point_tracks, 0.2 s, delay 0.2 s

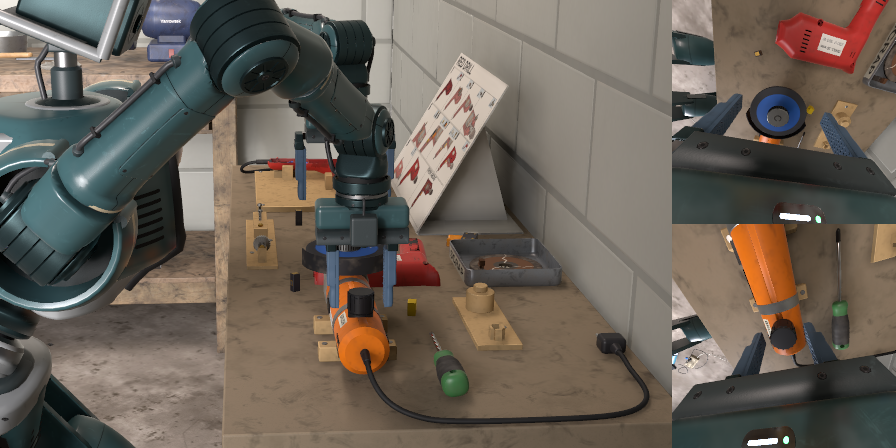R 31 89 1382, 0 96 28, 100 -2 5, 55. L 12 -49 1599, -1 96 28, 100 -2 9, 110. Base. Camera 1367, 1 -96 -28
0: (360.7, 201.2, 1.349)
1: (329.9, 295.7, 1.380)
2: (390.4, 294.5, 1.384)
10: (344.1, 105.7, 1.566)
11: (388.5, 188.0, 1.605)
12: (298.0, 189.6, 1.593)
base: (0.000, 0.000, 0.000)

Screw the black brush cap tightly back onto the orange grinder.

0: (351.1, 168.0, 1.326)
1: (297.4, 265.4, 1.355)
2: (404.0, 263.1, 1.363)
10: (344.0, 105.6, 1.566)
11: (388.4, 188.0, 1.605)
12: (297.9, 189.5, 1.593)
